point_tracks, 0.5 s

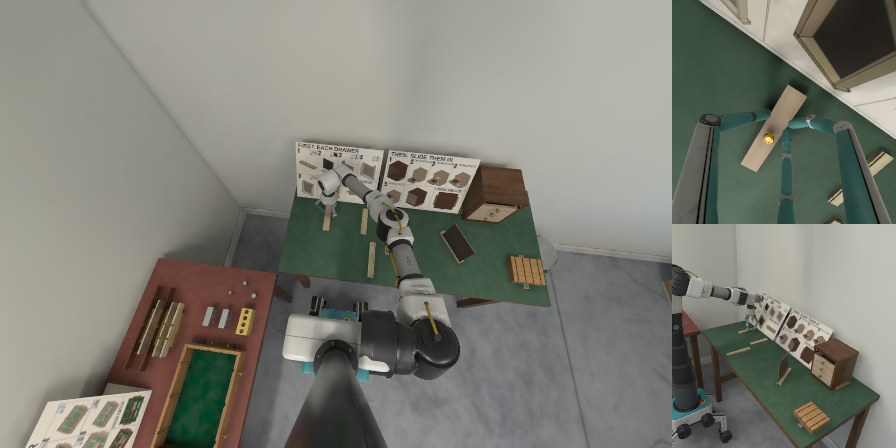R -33 -64 1299, 0 40 92, 100 7 -3, 23, tips 0 -29 199, 5 10 196, -8 10 196. Base. Camera 1180, 0 -40 -92
0: (328.2, 200.0, 1.189)
1: (324.8, 210.6, 1.300)
2: (332.9, 211.2, 1.298)
3: (0.000, -0.029, 0.199)
4: (0.005, 0.010, 0.196)
5: (-0.008, 0.010, 0.196)
base: (0.000, 0.000, 0.000)

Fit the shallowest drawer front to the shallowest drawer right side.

0: (327.8, 196.0, 1.153)
1: (325.9, 207.4, 1.264)
2: (331.1, 207.8, 1.263)
3: (0.000, -0.009, 0.193)
4: (0.004, -0.009, 0.193)
5: (-0.005, -0.005, 0.193)
